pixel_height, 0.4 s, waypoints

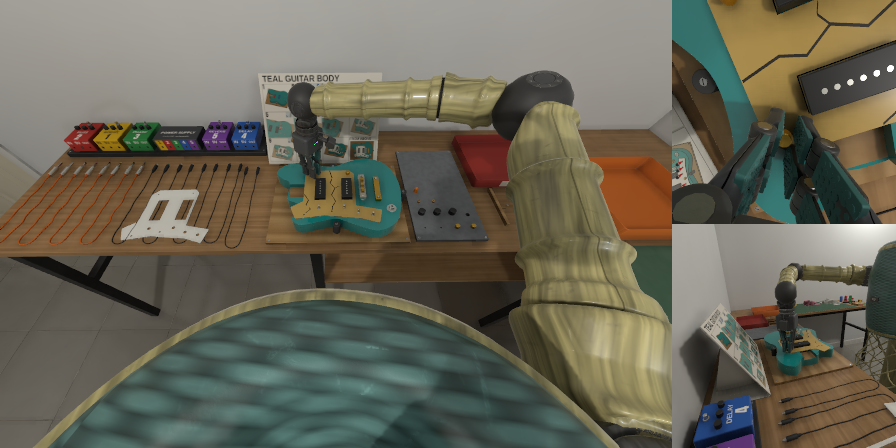R -82 555 610, 0 100 0, -58 0 -81, 12. Base. Head 7 55. Camera 636, 0 82 57, 100 0 0

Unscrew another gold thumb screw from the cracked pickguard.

R310168085500520500510 B500500500 E500500
